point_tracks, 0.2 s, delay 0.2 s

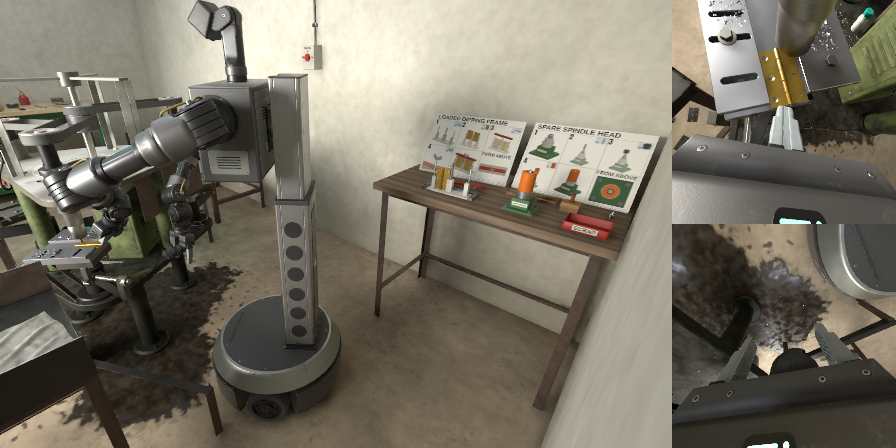R -671 149 1500, -8 94 32, 83 24 -50, 81. L -881 59 1291, -61 59 52, 32 -42 85, 0. Base. Camera 1330, 0 -90 -44
0: (180.7, 231.4, 1.461)
1: (175.6, 253.5, 1.525)
2: (189.6, 260.3, 1.474)
10: (111.1, 219.7, 1.229)
11: (104.8, 237.5, 1.299)
12: (100.0, 239.9, 1.282)
base: (0.000, 0.000, 0.000)

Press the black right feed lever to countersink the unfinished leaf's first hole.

0: (181.3, 234.8, 1.467)
1: (176.3, 256.6, 1.532)
2: (190.3, 263.5, 1.482)
10: (110.9, 219.8, 1.229)
11: (104.7, 237.6, 1.300)
12: (99.9, 240.1, 1.283)
